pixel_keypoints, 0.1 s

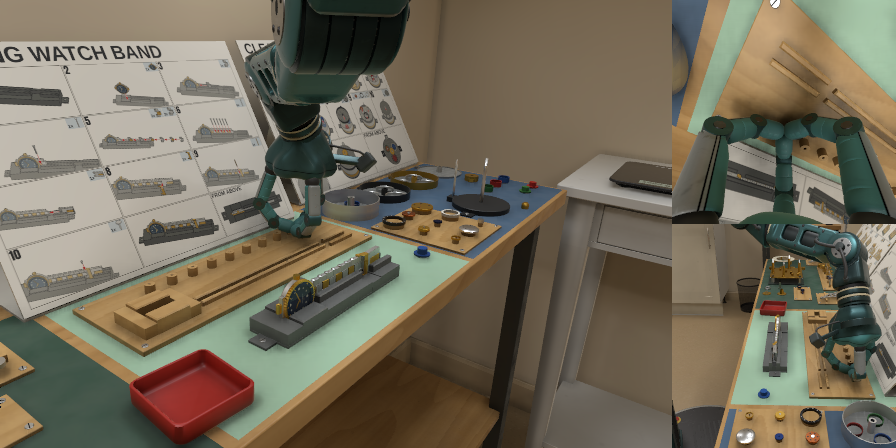R -62 14 787, -12 93 35, -52 24 -82, 0, tips 0 -9 137, 8 5 137, -6 3 135. Base. Camera 295, 3 -94 -35

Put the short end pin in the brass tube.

R465390498461506498453512498t500504498i496498497m502499499 B500500500
